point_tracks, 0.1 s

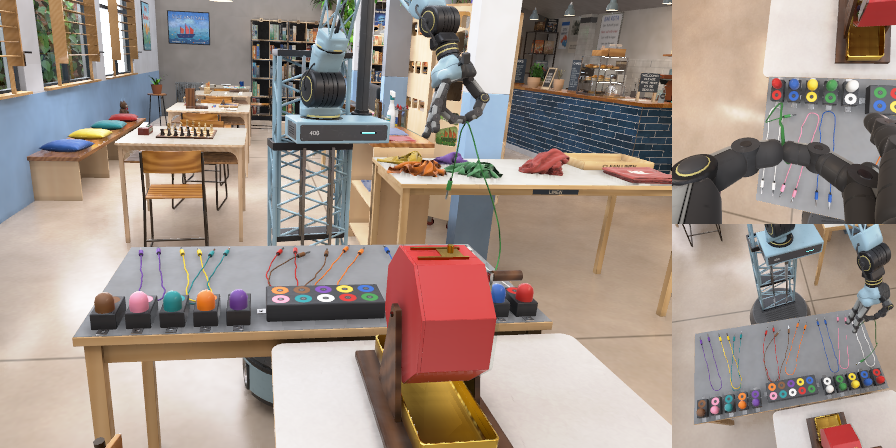R 341 -270 1385, 23 97 -6, -97 23 -12, 0, tips 0 -12 158, 30 94 176, 0 7 161, -30 102 174. Base. Camera 614, 4 -95 -31
0: (453.1, 77.0, 1.393)
1: (468.0, 119.6, 1.386)
2: (460.9, 121.2, 1.384)
3: (0.000, -0.012, 0.158)
4: (0.030, 0.094, 0.176)
5: (0.000, 0.007, 0.161)
6: (-0.030, 0.102, 0.174)
base: (0.000, 0.000, 0.000)

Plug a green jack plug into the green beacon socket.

0: (446.3, 88.2, 1.396)
1: (459.6, 131.5, 1.393)
2: (452.5, 132.9, 1.391)
3: (0.000, -0.005, 0.154)
4: (0.030, 0.095, 0.176)
5: (0.000, -0.005, 0.153)
6: (-0.030, 0.108, 0.170)
